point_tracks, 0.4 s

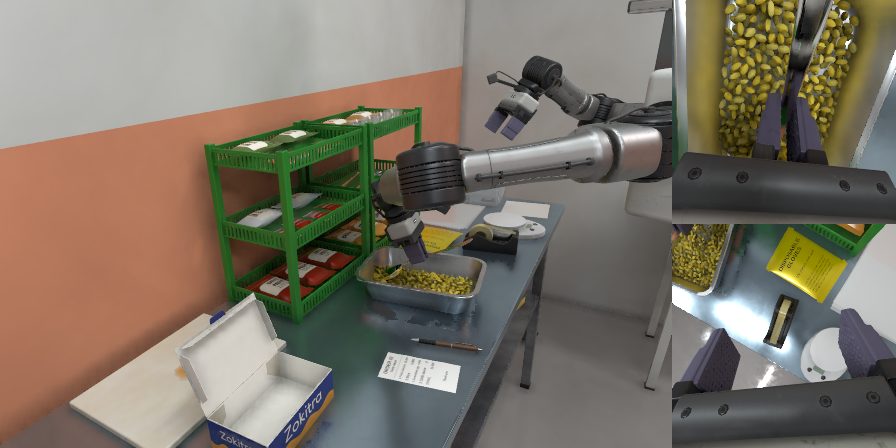R 447 -257 1223, -53 80 27, -10 -37 92, 94. L 198 77 1077, 42 89 19, -40 37 -84, 10. Camera 566, -5 -93 -36
0: (527.8, 89.7, 1.191)
1: (508.8, 132.4, 1.170)
2: (490.5, 125.0, 1.275)
10: (397.8, 210.6, 1.054)
11: (415.8, 258.0, 1.065)
12: (418.9, 252.6, 1.090)

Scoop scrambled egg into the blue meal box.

0: (527.7, 89.8, 1.191)
1: (508.6, 132.4, 1.170)
2: (490.5, 125.1, 1.276)
10: (396.6, 197.3, 1.043)
11: (418.0, 243.5, 1.055)
12: (420.0, 240.0, 1.072)
